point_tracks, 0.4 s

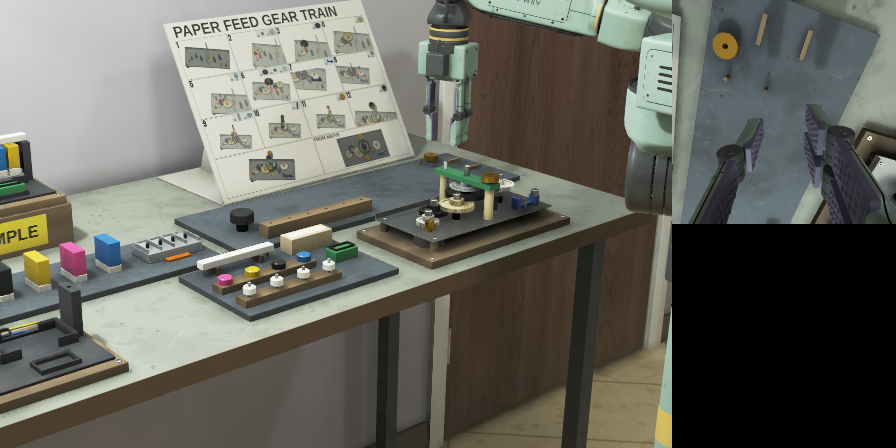R 180 -153 1848, -1 95 32, 84 18 -51, 36. Base. Camera 570, 1 -94 -34
0: (447.1, 58.1, 1.809)
1: (429.0, 128.1, 1.862)
2: (459.3, 132.8, 1.834)
base: (0.000, 0.000, 0.000)

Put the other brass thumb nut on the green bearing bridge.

0: (434.7, 63.1, 1.891)
1: (417.2, 130.1, 1.942)
2: (447.6, 134.0, 1.919)
